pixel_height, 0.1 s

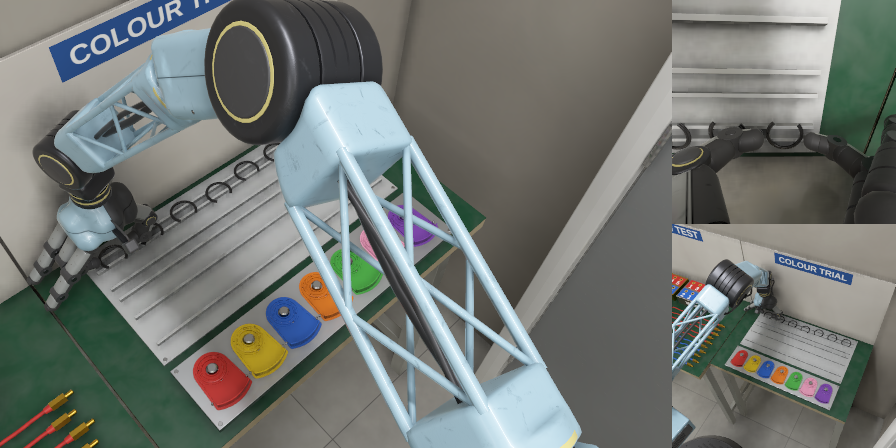R -332 944 590, -5 100 2, -75 -2 -66, 47, tips 0 -36 158, 30 124 157, 0 34 160, -30 123 159. Camera 951, 5 81 58, 100 -6 0

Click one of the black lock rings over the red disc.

R112255004500500500491t500504500i500501500m500495500r500503498
